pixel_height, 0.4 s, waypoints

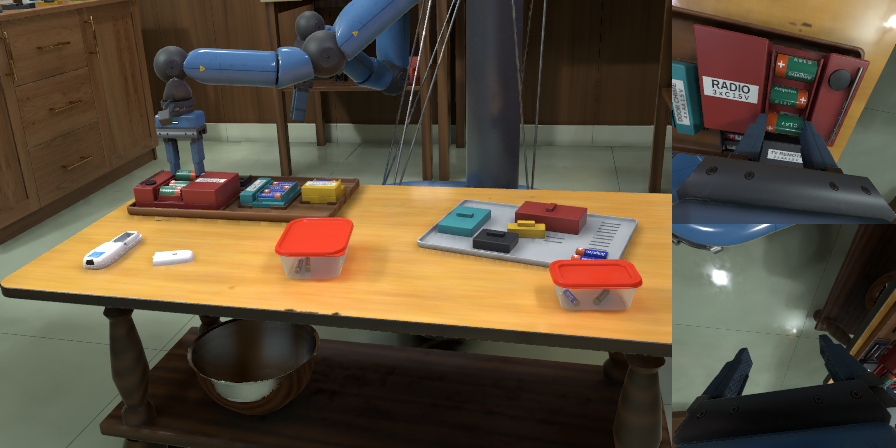R -125 403 1853, -21 96 -17, 13 -14 -98, 94. L -352 433 1524, 0 100 0, -96 0 29, 47. Base. Camera 505, -2 36 93, 100 6 0

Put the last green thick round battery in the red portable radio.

R297114102 L186166075500500500515 B500500500
